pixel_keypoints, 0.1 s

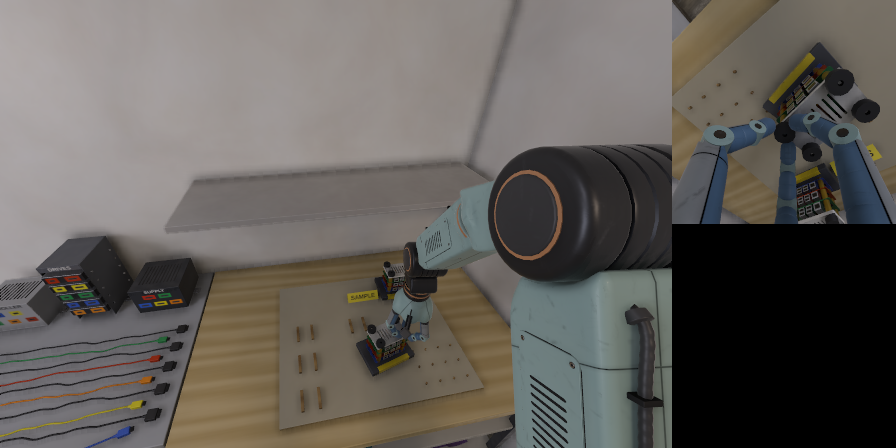R 182 278 685, 0 82 57, -58 -47 66, 23, tips 0 -19 146, 19 4 146, -14 14 147. Base. Camera 734, 0 -83 -56

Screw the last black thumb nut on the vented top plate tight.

R576613500576669496561647504t500498500i501502500m498500500 B500500500
